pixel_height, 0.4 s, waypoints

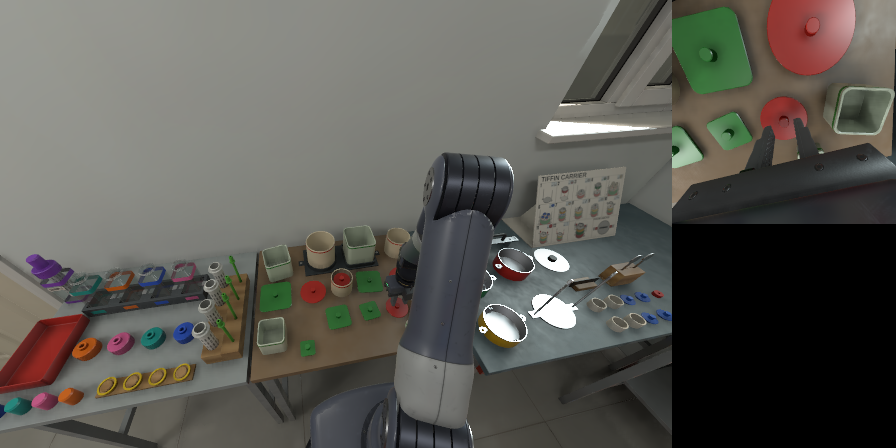R 207 722 423, 0 100 0, 98 0 18, 30. Base. Camera 769, 0 67 74, 100 0 0

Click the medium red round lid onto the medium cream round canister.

R397304022500500500500 B500500500
